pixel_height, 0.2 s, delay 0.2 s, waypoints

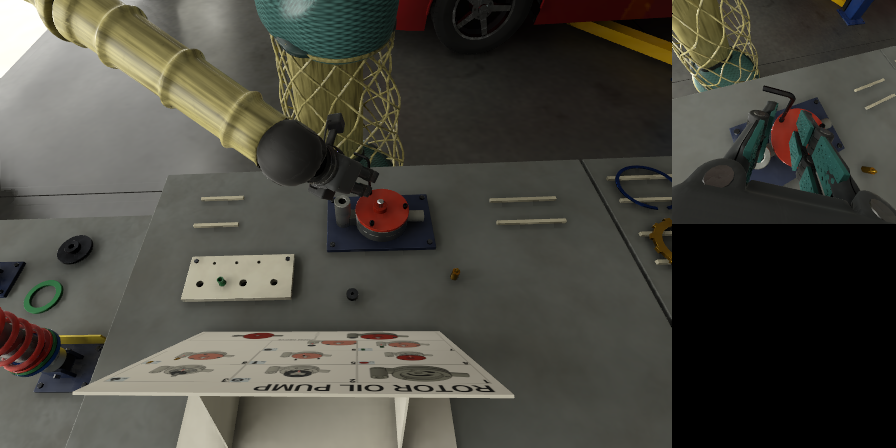R 15 507 471, 41 77 49, 79 -3 -61, 28. Base. Camera 632, -5 81 59, 100 6 0

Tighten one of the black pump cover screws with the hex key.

R351177141500500500501 B500500501
